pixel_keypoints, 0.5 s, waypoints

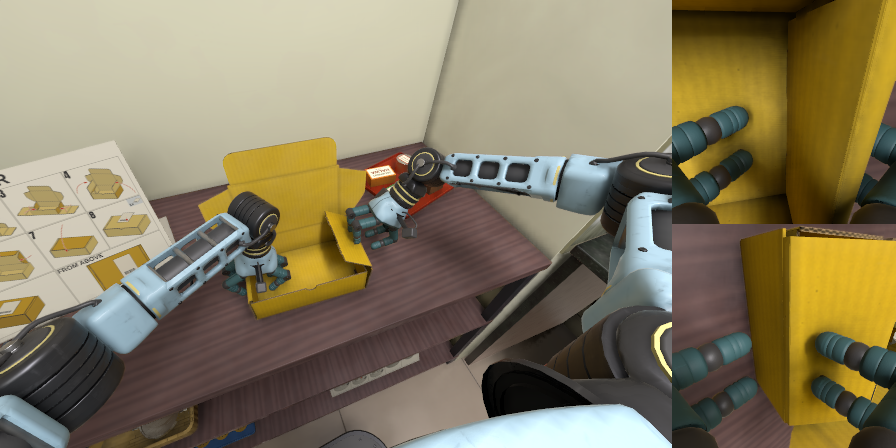R 53 39 646, -59 67 45, -75 -25 -62, 40, tips 19 -28 113, 19 28 112, -19 28 112, -19 -28 112. L -181 140 645, -17 70 69, -94 10 -33, 46, tips 19 31 115, 19 -31 115, -19 -31 115, -19 31 115. Base. Camera 576, 0 -68 -73

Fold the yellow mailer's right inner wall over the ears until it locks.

R531486504522542527498541536t500500500i500500500m500500500r500500500 L423545522405598512439590521t500500500i500478505m500480504r500501500
